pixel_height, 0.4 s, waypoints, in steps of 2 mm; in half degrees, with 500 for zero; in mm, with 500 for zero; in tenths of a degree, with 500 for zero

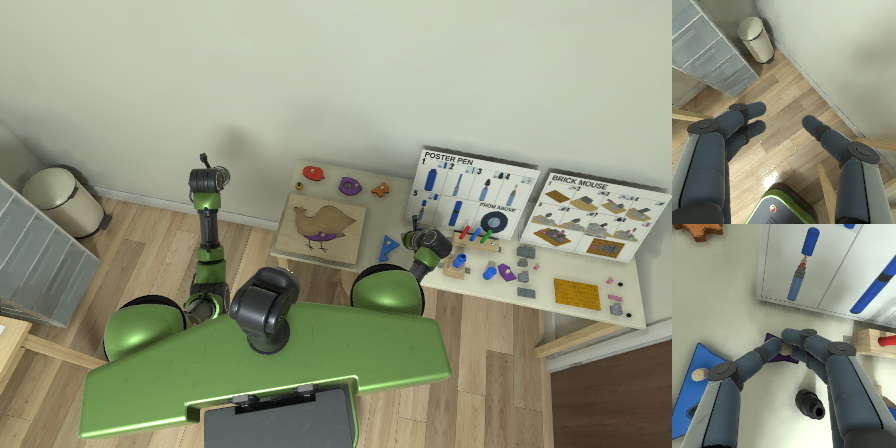R 354 1349 678, 24 77 60, 96 -29 -2, 3, tips 0 -10 144, 12 6 144, -12 13 147. L -404 1183 771, -55 76 33, 74 27 61, 39, tips 0 29 145, 12 -27 146, -12 -27 146. Base. Camera 2176, 4 88 47, 100 -4 0

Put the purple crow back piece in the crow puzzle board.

R374222421497522497497t500505498i500500500m500492497 L202182496500500500501t500500500 B500500500
